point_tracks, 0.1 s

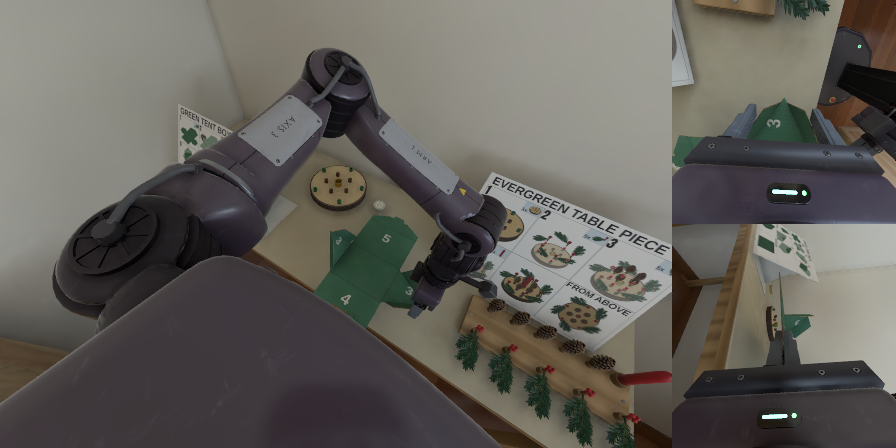R 29 226 596, -37 -76 54, 0 -58 -82, 1. L 200 176 611, -4 62 79, -55 64 -53, 78. Base. Camera 717, 0 -58 -82
0: (370.7, 376.6, 0.532)
1: (347.5, 321.9, 0.605)
2: (347.9, 319.4, 0.588)
10: (437.0, 273.6, 0.517)
11: (411.3, 314.3, 0.585)
12: (426.9, 281.2, 0.637)
base: (0.000, 0.000, 0.000)

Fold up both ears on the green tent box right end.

0: (370.8, 376.3, 0.532)
1: (347.7, 321.6, 0.605)
2: (348.0, 319.3, 0.588)
10: (436.7, 272.2, 0.515)
11: (411.6, 312.0, 0.585)
12: (426.2, 281.2, 0.634)
